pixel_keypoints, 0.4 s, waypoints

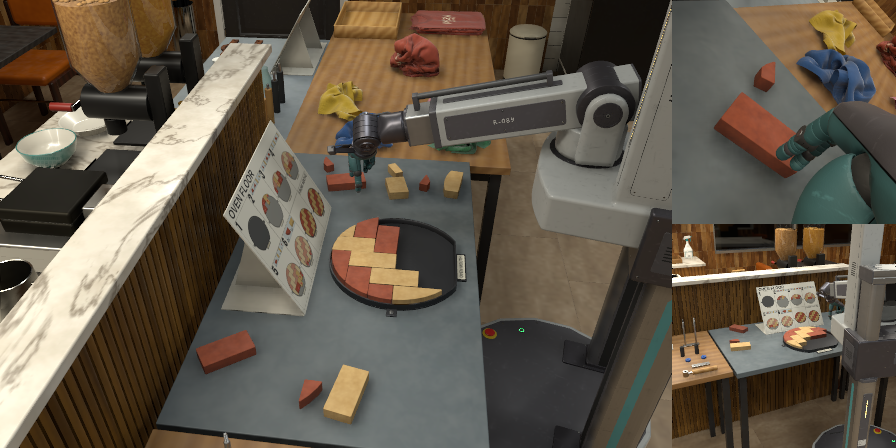R 56 -122 1639, 3 81 58, -8 -58 81, 66, tips 15 7 122, 24 88 123, 6 88 123, -9 31 78, -19 32 70. Base. Camera 1745, -2 -81 -59

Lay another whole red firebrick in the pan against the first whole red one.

R509361551511427553508407546t500500500i500500500m500500500r500499499l500500501 B500500500
